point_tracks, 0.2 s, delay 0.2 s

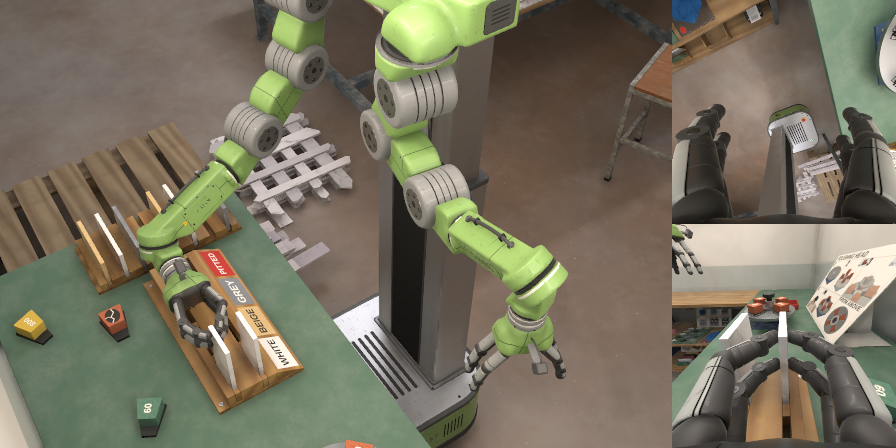R -236 212 1610, 52 70 -49, -86 40 -33, 5, tips 18 -11 146, 18 10 146, -18 10 146, -18 -11 146. L 305 248 1436, 4 68 73, -99 13 -7, 126, tips 18 74 147, 18 -74 147, -18 -74 147, -18 74 147. Base. Camera 1447, -4 -68 -73
0: (184.6, 287.6, 1.668)
1: (217.5, 331.1, 1.614)
2: (205.6, 337.0, 1.605)
3: (0.018, -0.011, 0.146)
4: (0.018, 0.010, 0.146)
5: (-0.018, 0.010, 0.146)
6: (-0.018, -0.011, 0.146)
10: (522.7, 327.4, 1.347)
11: (471.9, 374.8, 1.431)
12: (555.6, 362.7, 1.440)
13: (0.018, 0.074, 0.147)
14: (0.018, -0.074, 0.147)
15: (-0.018, -0.074, 0.147)
16: (-0.018, 0.074, 0.147)
base: (0.000, 0.000, 0.000)

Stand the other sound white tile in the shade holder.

0: (176.6, 271.7, 1.682)
1: (211.8, 314.6, 1.634)
2: (194.7, 322.9, 1.622)
3: (0.018, -0.018, 0.146)
4: (0.018, 0.019, 0.147)
5: (-0.018, 0.018, 0.146)
6: (-0.018, -0.018, 0.146)
10: (522.9, 327.1, 1.348)
11: (472.0, 374.6, 1.431)
12: (555.7, 362.6, 1.441)
